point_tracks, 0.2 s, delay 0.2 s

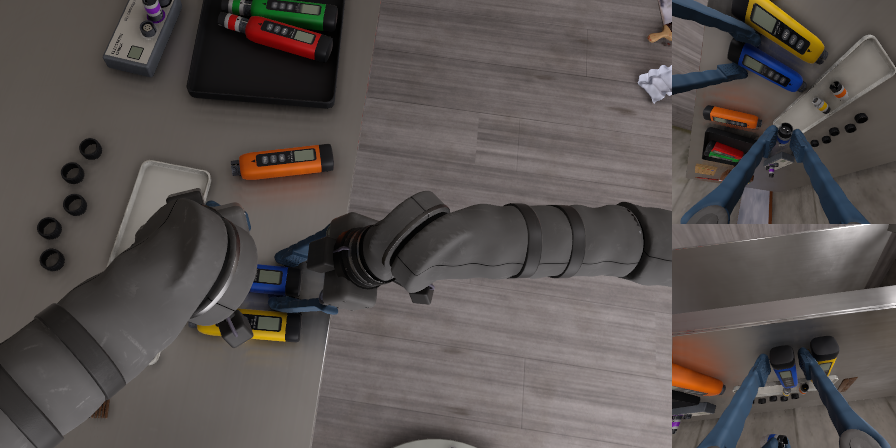R -62 72 797, -58 22 78, -10 94 -34, 44. L -159 -5 718, -20 -14 97, -96 25 -16, 20. Camera 798, 1 -34 -94
0: (341.4, 263.7, 0.703)
1: (289.5, 255.8, 0.808)
2: (283.1, 304.0, 0.786)
10: (195.0, 235.4, 0.602)
11: (179.8, 223.4, 0.715)
12: (214.2, 214.8, 0.722)

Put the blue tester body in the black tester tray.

0: (341.5, 263.7, 0.703)
1: (287.5, 270.5, 0.801)
2: (285.2, 288.5, 0.793)
10: (194.9, 235.5, 0.602)
11: (188.3, 221.3, 0.717)
12: (205.7, 217.0, 0.720)
